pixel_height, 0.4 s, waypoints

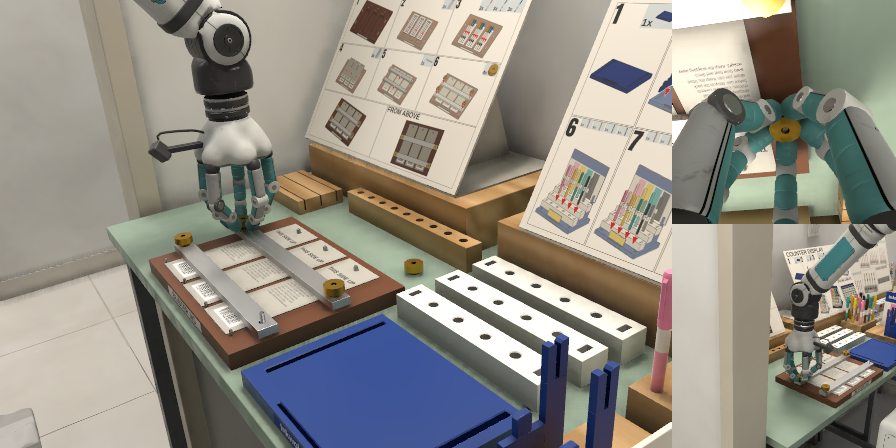R -165 345 865, -1 100 -1, 51 1 86, 18, tips 0 -16 145, 14 -9 146, 13 12 146, -9 16 146, -17 -3 146. Base. Camera 392, -3 39 92, 100 9 0

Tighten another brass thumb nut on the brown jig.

R242216048500598499485t500509495i489517491m481493490r504482490l519497491 B500500500
